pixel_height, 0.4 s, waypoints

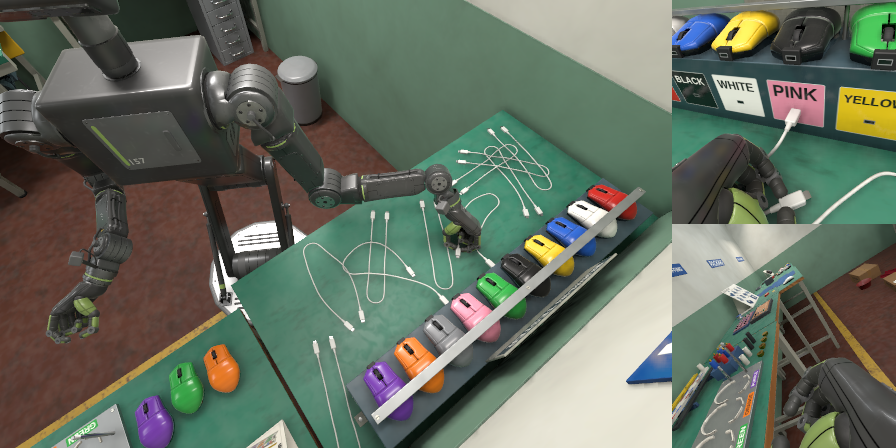R -631 748 123, 24 34 -91, -97 0 -26, 10, tips 17 29 106, 18 65 108, 7 43 74, -10 40 66, -21 40 59. L 296 857 375, -13 88 -46, -96 0 27, 2, tips 17 -34 106, 18 -57 108, 7 -44 66, -9 -40 59, -21 -40 54. Base. Camera 855, -5 87 48, 100 5 0

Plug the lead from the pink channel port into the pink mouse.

R076341107501500500500t500500500i500500500m500500500r500500500l500500500 L446244044499476499499t501492496i502509495m500499496r499498497l500499499 B500500500
